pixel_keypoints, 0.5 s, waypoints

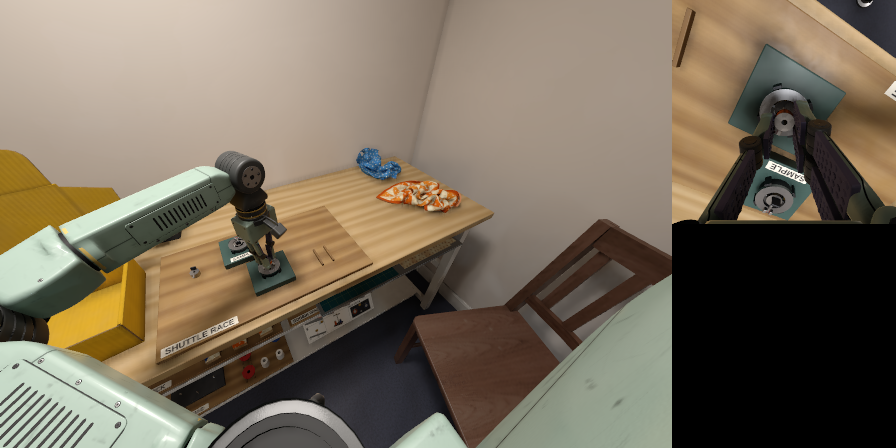R -183 86 591, 0 76 65, -52 56 -65, 18. Base. Camera 539, 0 -76 -65

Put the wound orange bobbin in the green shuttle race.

R421502518435547511427557521 B500500500
